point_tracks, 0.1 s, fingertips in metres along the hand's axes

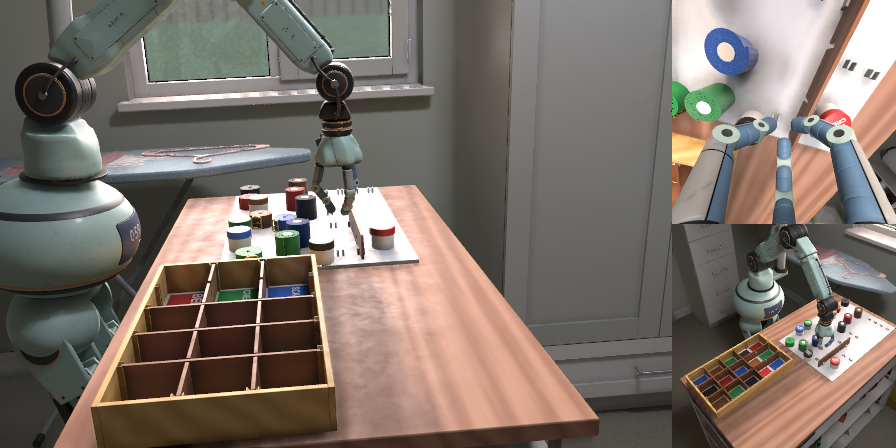R 10 -37 1342, 5 95 30, 99 -1 -11, 20, tips 0 -18 147, 16 9 147, -16 9 147. Base. Camera 475, -4 -95 -30
0: (337.1, 147.6, 1.306)
1: (330.1, 205.3, 1.345)
2: (349.5, 205.0, 1.340)
3 thumb: (0.000, -0.018, 0.147)
4 index: (0.016, 0.009, 0.147)
5 middle: (-0.016, 0.009, 0.147)
base: (0.000, 0.000, 0.000)

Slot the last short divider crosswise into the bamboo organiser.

0: (345.6, 144.8, 1.343)
1: (338.5, 201.4, 1.379)
2: (357.3, 200.4, 1.379)
4 index: (0.015, 0.009, 0.146)
5 middle: (-0.015, 0.009, 0.147)
